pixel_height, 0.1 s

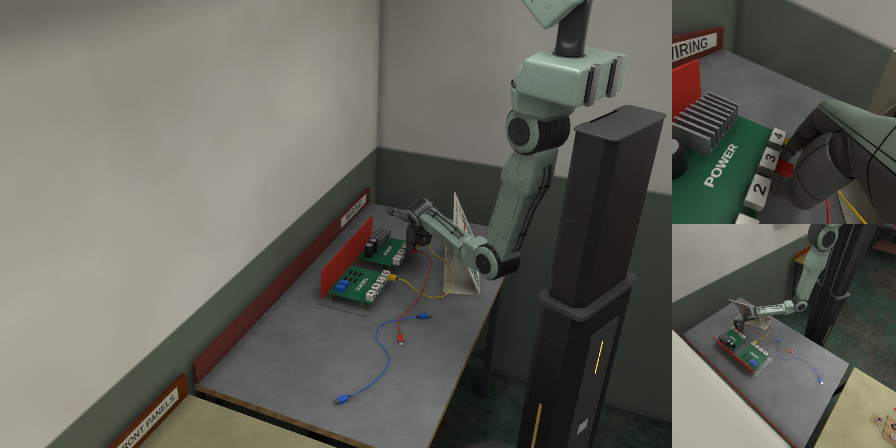R 251 1166 1967, -22 97 12, 49 0 87, 11, tips 18 36 148, 20 80 151, 8 53 84, -13 48 77. Base. Camera 1221, 0 48 88, 100 1 0

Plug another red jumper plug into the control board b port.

R410247055500500500501t501498500i500498499m500501503r500500502 B500500500
